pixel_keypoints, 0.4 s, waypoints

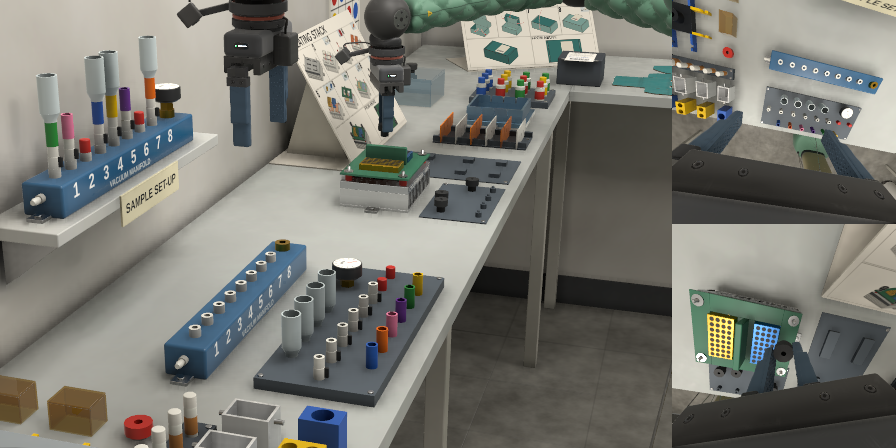R 98 -197 2191, 0 94 33, -14 -33 93, 25. L -92 -123 1379, 0 94 34, 31 -32 90, 110. Base. Camera 678, 0 -94 -34

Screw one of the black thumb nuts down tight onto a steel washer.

R535267510537359512532353508 L422203500 B500500500
